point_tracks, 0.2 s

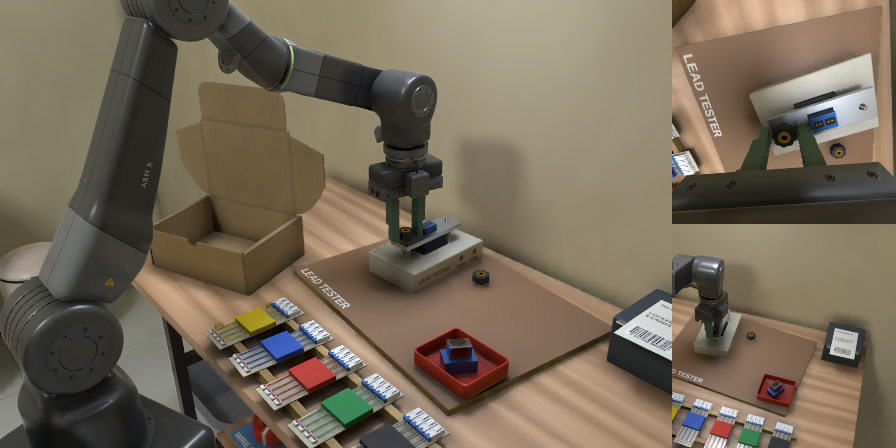R 115 12 1060, 5 90 43, 90 -22 37, 33. Camera 573, -5 -90 -43
0: (404.7, 161.4, 1.009)
1: (390.6, 233.8, 1.051)
2: (418.3, 226.5, 1.070)

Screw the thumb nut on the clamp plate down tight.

0: (404.6, 161.2, 1.009)
1: (396.0, 236.1, 1.042)
2: (412.9, 224.0, 1.079)
